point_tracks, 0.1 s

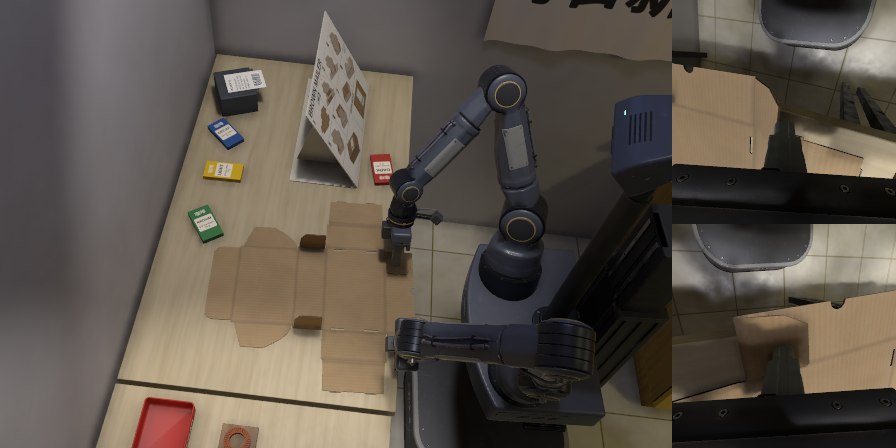R 153 95 1744, -6 83 55, -1 55 -83, 0. L 149 288 1564, -4 27 96, -4 96 -27, 0. Base. Camera 1485, 6 -58 -81
0: (399.9, 221.2, 1.678)
1: (394.3, 257.7, 1.752)
2: (394.8, 262.4, 1.736)
10: (407.1, 342.8, 1.449)
11: (399.6, 352.3, 1.562)
12: (399.8, 343.5, 1.567)
base: (0.000, 0.000, 0.000)

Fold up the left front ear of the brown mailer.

0: (399.9, 222.8, 1.680)
1: (394.5, 259.6, 1.753)
2: (395.1, 264.2, 1.737)
10: (406.4, 329.0, 1.463)
11: (399.2, 337.5, 1.578)
12: (399.4, 328.9, 1.582)
